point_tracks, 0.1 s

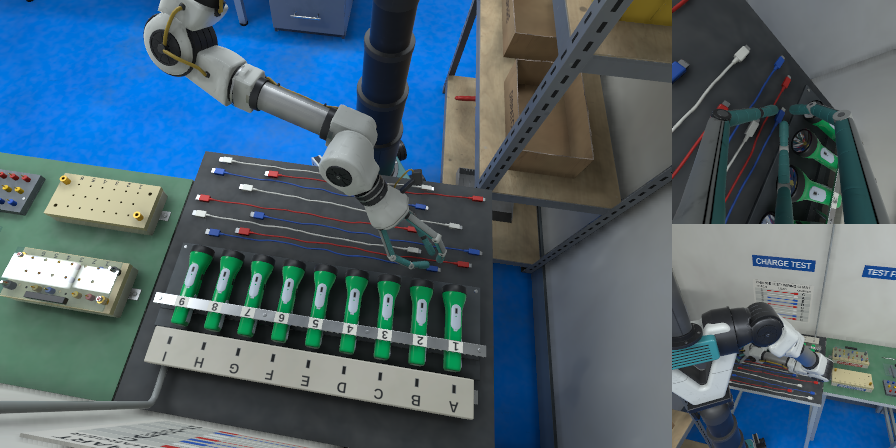R 199 70 803, 63 61 48, -12 69 -71, 21, tips 0 -17 199, 15 8 199, -14 8 200. Base. Camera 1594, 0 -42 -91
0: (399.0, 221.5, 0.745)
1: (429.9, 249.5, 0.817)
2: (430.9, 264.1, 0.789)
3: (0.000, -0.017, 0.199)
4: (0.015, 0.008, 0.199)
5: (-0.014, 0.008, 0.200)
base: (0.000, 0.000, 0.000)

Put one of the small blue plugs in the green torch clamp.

0: (402.1, 227.6, 0.756)
1: (431.5, 258.0, 0.825)
2: (431.0, 272.5, 0.796)
5: (-0.015, 0.008, 0.200)
